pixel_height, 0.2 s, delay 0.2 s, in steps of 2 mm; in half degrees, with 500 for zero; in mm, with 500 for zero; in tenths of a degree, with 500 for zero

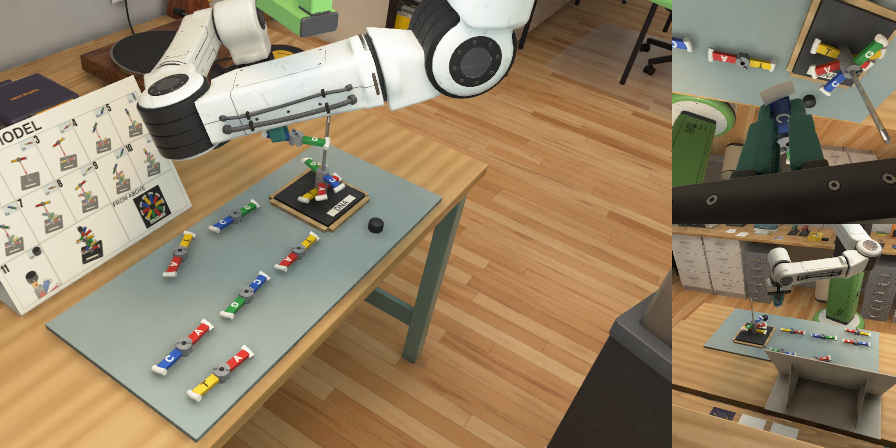R -43 658 1066, 34 94 -5, 13 1 99, 15. Base. Camera 1683, 6 63 77, 99 -10 0

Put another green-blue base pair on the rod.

R305102528501518500485 B500500500
